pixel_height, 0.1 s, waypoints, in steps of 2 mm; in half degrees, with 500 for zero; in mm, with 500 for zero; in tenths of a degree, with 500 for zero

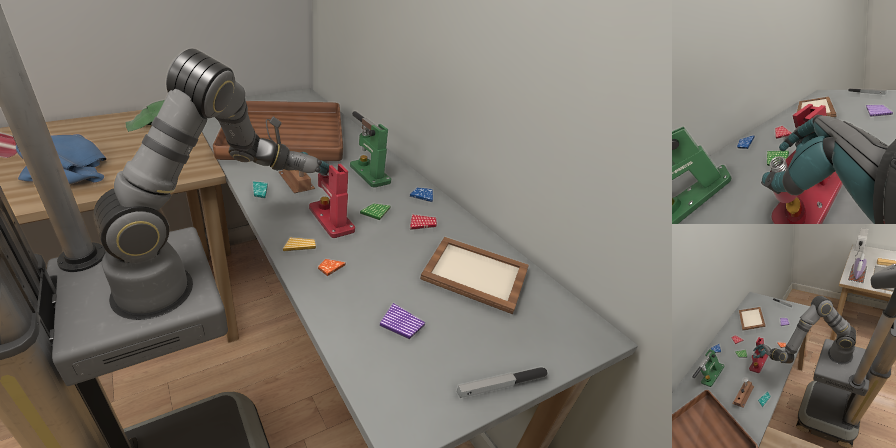R -15 531 997, 54 51 67, 78 0 -63, 23, tips 13 15 104, 13 64 106, 5 37 57. Base. Camera 1473, 2 58 81, 100 -3 0

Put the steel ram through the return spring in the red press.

R320155481491494505503t500498500i500502500m500500505 B500499500
